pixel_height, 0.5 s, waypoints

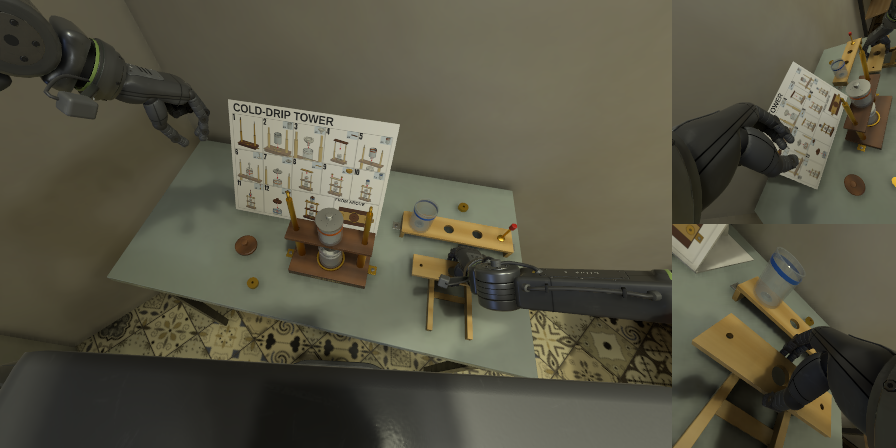R 285 632 252, 0 100 0, 22 0 97, 51, tips 12 7 105, 20 71 105, 5 71 105, -8 34 50, -18 34 45. L -228 298 344, 0 100 0, -74 0 -68, 14, tips 12 -26 104, 20 -53 106, 6 -53 105, -8 -34 55, -18 -33 50. Base. Head 3 59. Camera 681, 0 85 52, 100 0 0

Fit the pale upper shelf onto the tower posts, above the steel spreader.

R443233159500500500486t502522497i499488499m500490498r500501498l500501498 L190135383500501500499t500500500i500500500m500501500r500500500l501500500 B500500500 E500496
